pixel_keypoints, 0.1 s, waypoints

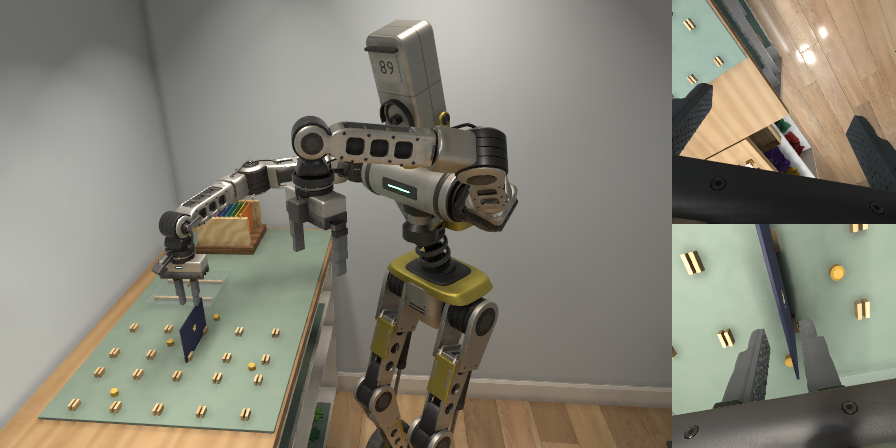R -372 192 1351, 4 91 41, -99 -1 13, 26. L -31 54 926, 4 91 41, 62 30 -73, 110. Base. Camera 860, -4 -91 -41

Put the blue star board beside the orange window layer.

R345551497361614496344613496 L478448500 B499500500
